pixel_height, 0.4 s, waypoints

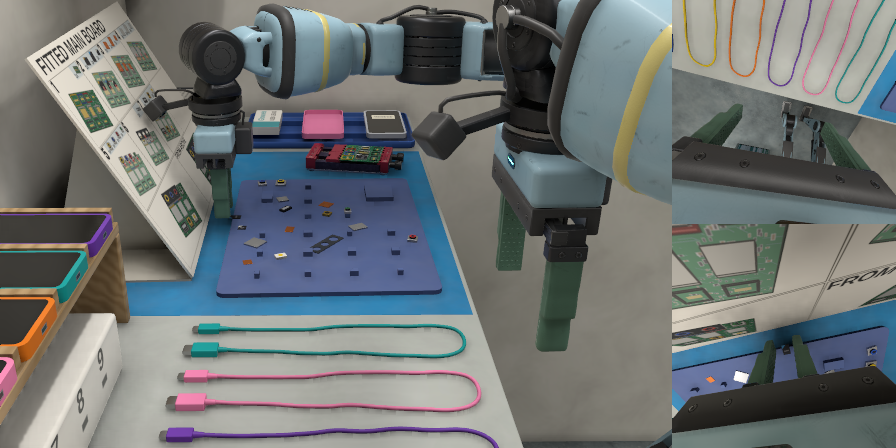R -156 399 949, 1 100 1, -3 -1 100, 25. L 149 284 502, 0 100 0, -4 0 100, 110. Base. Camera 426, 0 41 91, 100 0 0

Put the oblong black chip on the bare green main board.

R223209018500500501491 L528290142
